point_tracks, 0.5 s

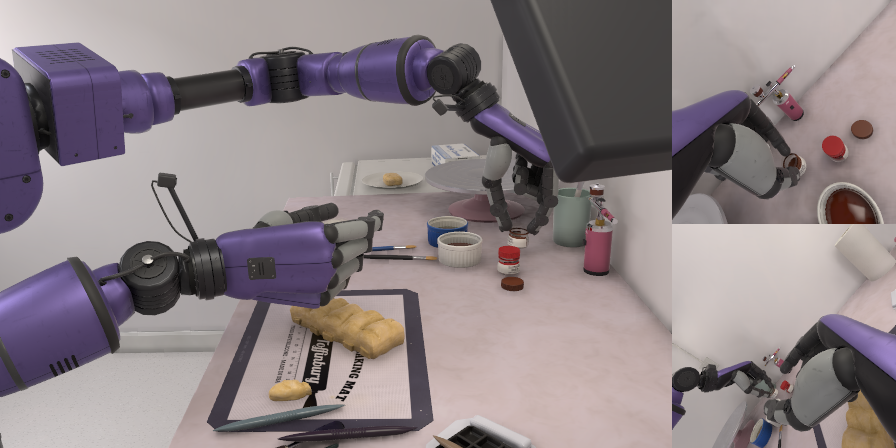R 23 -14 1050, 56 -29 78, 83 13 -55, 37, tips 27 37 218, 27 126 219, 11 76 130, -17 70 116, -37 68 104. L 374 -5 1283, 2 94 33, -94 -9 32, 13, tips 26 -55 217, 27 -109 219, 11 -79 110, -17 -75 98, -39 -73 89. Camera 506, -6 -94 -32
0: (305.9, 237.3, 0.957)
1: (334.5, 212.7, 1.066)
2: (363.5, 217.1, 1.034)
3: (0.027, 0.037, 0.218)
4: (0.027, 0.126, 0.219)
5: (0.011, 0.076, 0.130)
6: (-0.017, 0.070, 0.116)
7: (-0.037, 0.068, 0.104)
10: (523.6, 163.2, 1.244)
11: (510.7, 220.0, 1.288)
12: (527.3, 221.5, 1.278)
13: (0.026, -0.055, 0.217)
14: (0.027, -0.109, 0.219)
15: (0.011, -0.079, 0.110)
16: (-0.017, -0.075, 0.098)
17: (-0.039, -0.073, 0.089)

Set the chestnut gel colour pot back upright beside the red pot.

0: (305.7, 237.0, 0.957)
1: (334.2, 212.4, 1.066)
2: (363.2, 216.6, 1.034)
3: (0.027, 0.037, 0.217)
4: (0.026, 0.126, 0.219)
10: (524.3, 174.2, 1.254)
11: (516.7, 230.6, 1.296)
12: (526.8, 231.2, 1.289)
13: (0.029, -0.071, 0.213)
14: (0.029, -0.093, 0.215)
16: (-0.018, -0.075, 0.098)
17: (-0.038, -0.073, 0.089)
